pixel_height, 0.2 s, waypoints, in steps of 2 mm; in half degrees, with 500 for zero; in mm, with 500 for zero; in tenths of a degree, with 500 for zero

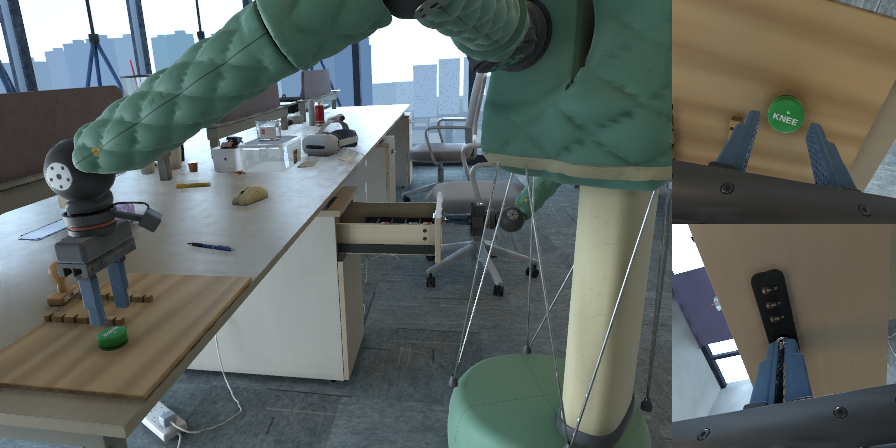R 370 535 1730, -98 0 21, 0 100 0, 4. L -353 324 690, 1 100 0, -21 1 -98, 47. Base. Camera 1140, -2 29 96, 100 5 0

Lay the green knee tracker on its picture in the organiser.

R448218302499500500496 L106309408499500500500 B500500500
